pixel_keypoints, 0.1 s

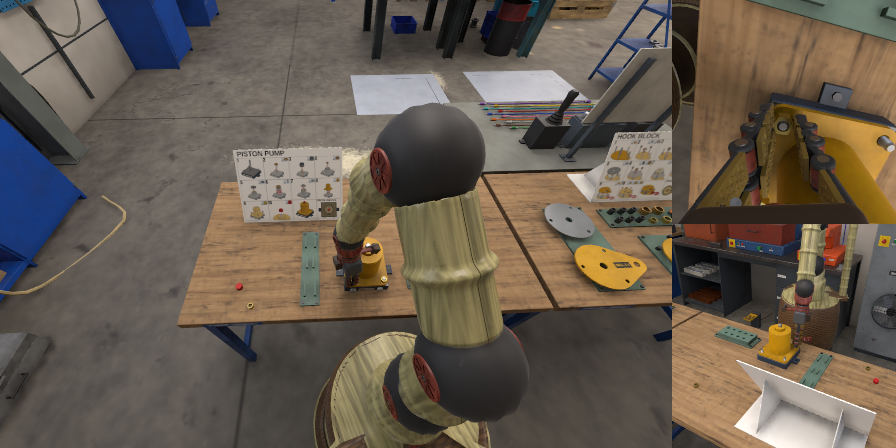R 46 186 904, 4 57 82, -32 -77 55, 19. Base. Camera 1737, 0 -61 -79

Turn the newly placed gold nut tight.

R512557499511586503513574497 B500500500
